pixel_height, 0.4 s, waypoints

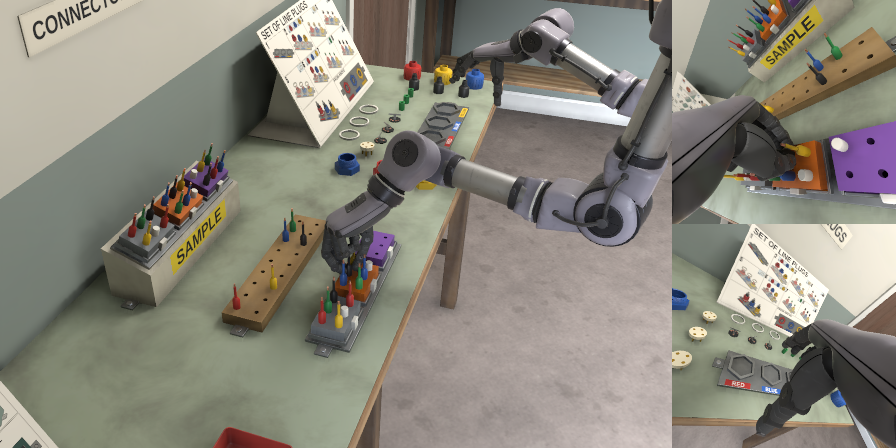R 321 644 1502, -19 97 13, -74 -23 63, 96, tips 15 -12 123, 26 105 124, 5 106 125, -16 106 122, -40 102 103. L 21 737 963, 2 98 -21, 100 0 9, 8, tips 15 -34 124, 21 -56 125, 5 -58 126, -12 -43 56, -28 -40 51. Base. Camera 786, 0 56 83, 100 0 0

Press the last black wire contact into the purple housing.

R475088142499500500500 L348259059500500500509t500503501i501494500m500495499r500502508l501502507 B500500500
